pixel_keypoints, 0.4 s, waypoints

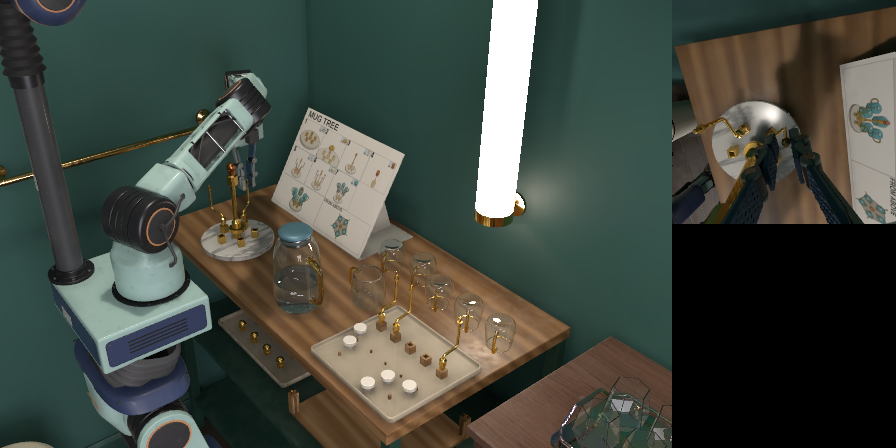R -246 -119 2083, 1 86 50, 74 -34 58, 18. Base. Camera 1894, -2 -86 -51

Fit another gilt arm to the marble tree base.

R407371498404435497417427500
